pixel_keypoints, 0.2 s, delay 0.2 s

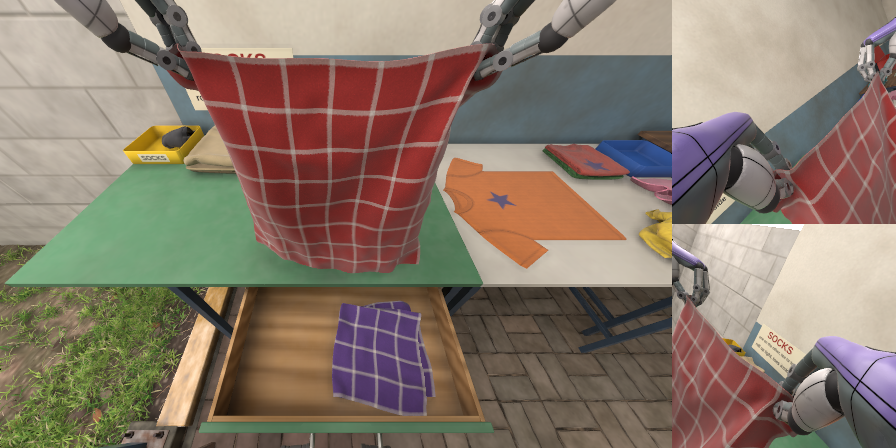R 158 -166 239, -38 40 83, -52 -84 16, 0, tips 17 48 122, 22 56 126, 4 53 125, -13 49 122. L -161 -168 240, 38 40 83, -53 83 -16, 0, tips 15 -46 122, 22 -55 126, 3 -49 124, -12 -47 122. Base. Head 0 48. Camera 1284, 0 -67 -74

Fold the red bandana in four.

R844076436658282462645261463t502519490i498483493m500493497r500500500 L153078443337281464350261465t505471483i497524488m502507496r500499500 E500499
